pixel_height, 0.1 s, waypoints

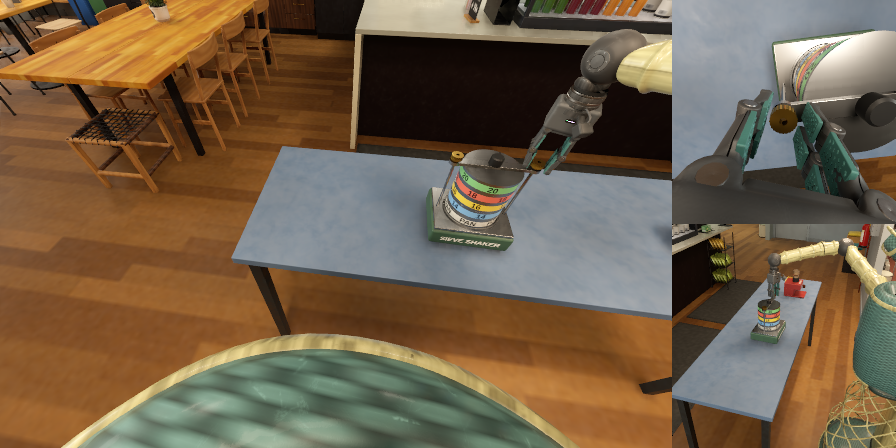R 507 430 561, 0 100 0, -84 -1 54, 36. Base. Camera 700, 0 77 64, 100 0 0

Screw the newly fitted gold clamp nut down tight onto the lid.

R539159270500498500464 B500500500
